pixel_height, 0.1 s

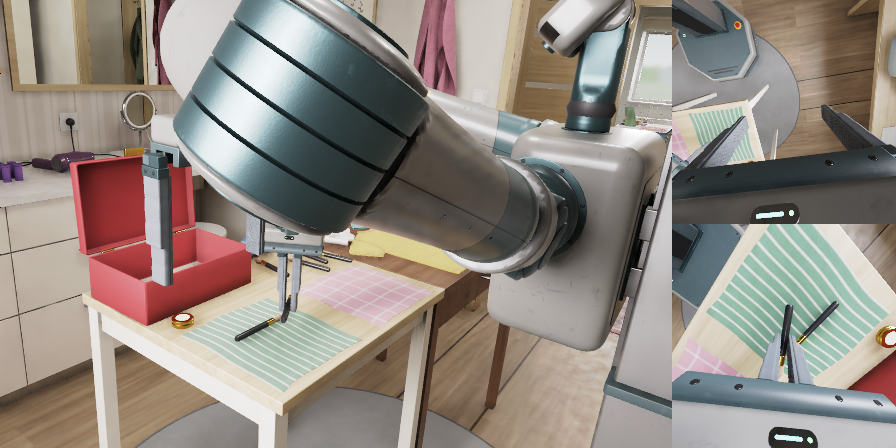R -65 480 972, 0 100 0, -100 0 7, 12. L -131 231 581, -1 100 0, -60 0 -80, 128. Base. Camera 534, 2 30 95, 100 -7 0

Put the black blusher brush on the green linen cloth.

R280305055499524501488 L212256303500500500500 B500500500
